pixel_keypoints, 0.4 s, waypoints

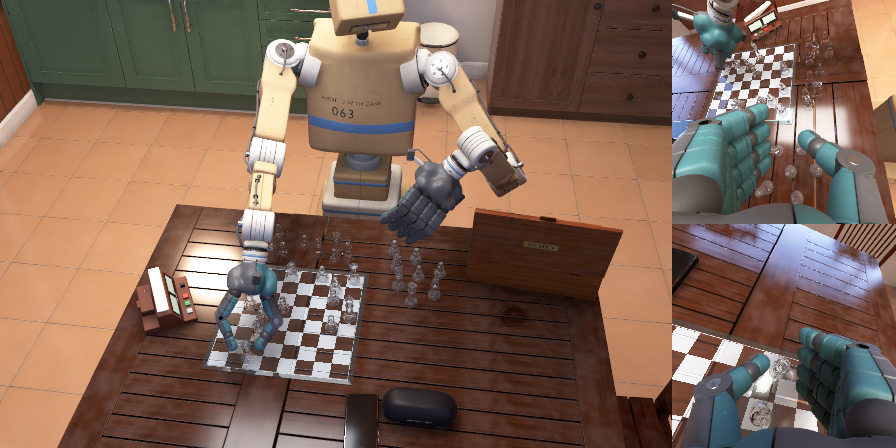R -210 267 1650, -10 99 -7, -98 -11 -18, 40, tips 0 -35 181, 43 31 184, 14 31 184, -14 31 184, -43 31 184. L 163 -10 1786, -65 66 38, 5 -46 88, 39, tips 0 34 180, 43 -31 184, 14 -31 184, -14 -31 184, -43 -31 184. Camera 1353, -2 -75 -66

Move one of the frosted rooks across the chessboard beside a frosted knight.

R415601506424679506396675505t500500500i500500500m500500500r500500500l500500500 L596445500563484502564502498t500500501i500500500m500500500r500500500l500500500
